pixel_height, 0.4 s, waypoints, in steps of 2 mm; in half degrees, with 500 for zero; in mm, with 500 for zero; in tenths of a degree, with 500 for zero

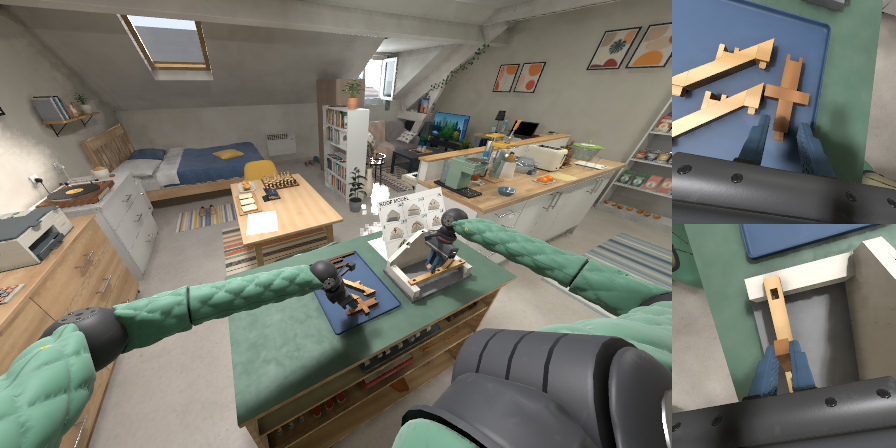R 382 627 672, -23 97 -11, -43 0 90, 15. L 54 674 535, 45 87 21, 44 -1 -90, 34. Base. Camera 1611, 0 54 84, 100 0 0

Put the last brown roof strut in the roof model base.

R429267486500500500485 L350300468 B500500500
